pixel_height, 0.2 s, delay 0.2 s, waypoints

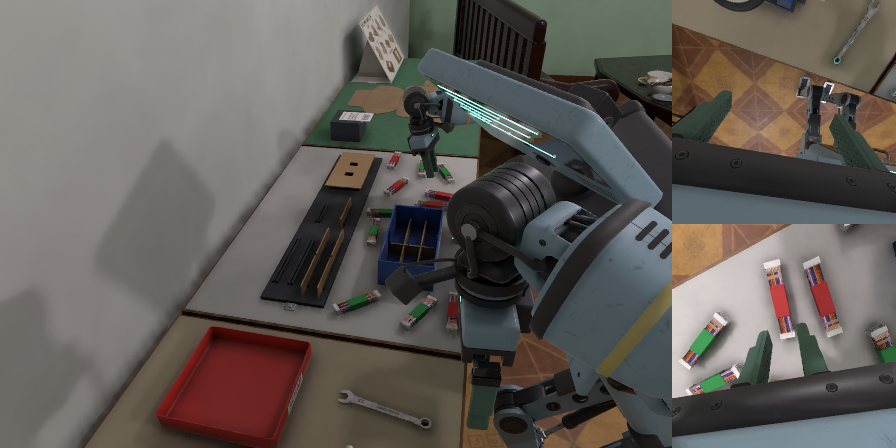R 247 693 1299, 25 96 -11, -43 1 -90, 29. L 133 450 376, 0 100 0, 15 0 99, 110. Base. Camera 781, -2 55 83, 100 4 0

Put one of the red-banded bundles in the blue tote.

R428184038500500500501 L473370330 B500500500
